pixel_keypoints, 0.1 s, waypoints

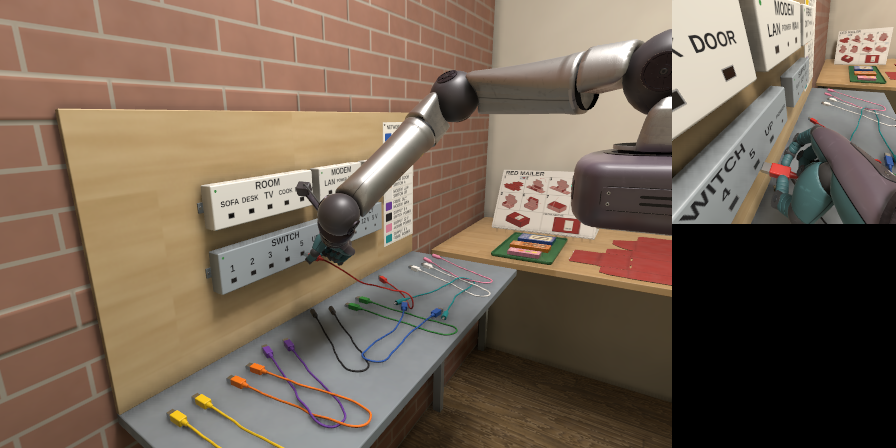R -48 85 910, -52 66 54, 56 -21 80, 3, tips 18 33 106, 20 58 109, 6 45 62, -10 43 56, -22 42 51. Base. Camera 1278, -4 -97 -24

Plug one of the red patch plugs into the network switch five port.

R505502500477554503481551497t503508496i501489493m500500500r499499500l501500500 B501500500
